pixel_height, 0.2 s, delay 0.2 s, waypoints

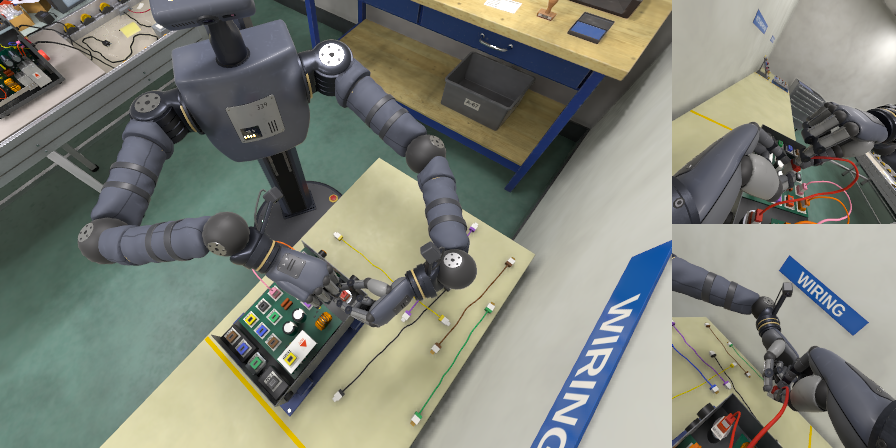R -58 592 150, 33 93 -15, 85 -36 -38, 0, tips 15 42 125, 16 57 126, 6 44 74, -10 40 66, -22 39 60. L -39 615 141, -88 33 33, 35 0 94, 4, tips 15 -33 124, 16 -58 126, 6 -45 63, -10 -43 56, -22 -42 51. Base. Camera 862, -7 90 43, 100 8 0

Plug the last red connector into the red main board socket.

R330286269t501515495i502484495m500500496r500500496l501501497 L340293247500500500501t500501500i500499500m500500500r500501500l501500500 B500500500
